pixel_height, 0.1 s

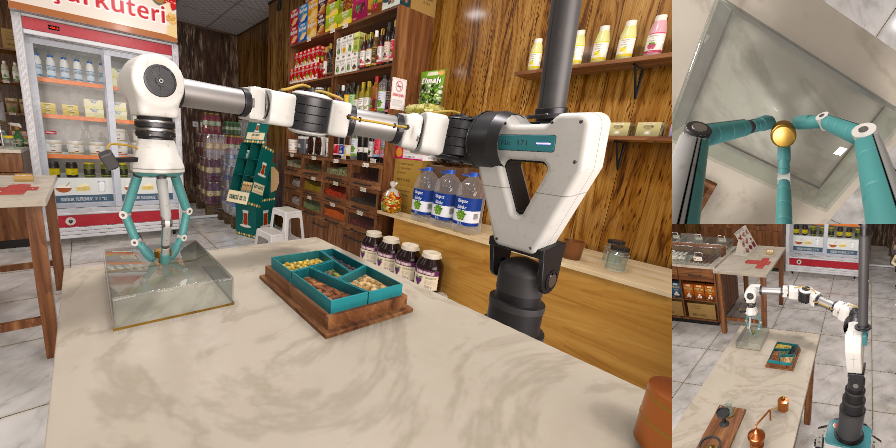R -298 214 582, 0 100 0, -58 0 82, 22, tips 0 -18 200, 15 9 200, -15 9 200. Base. Camera 277, 1 23 97, 100 -6 0

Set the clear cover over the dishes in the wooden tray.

R161254063500500500481t500515494i482489493m519488492 B500500500
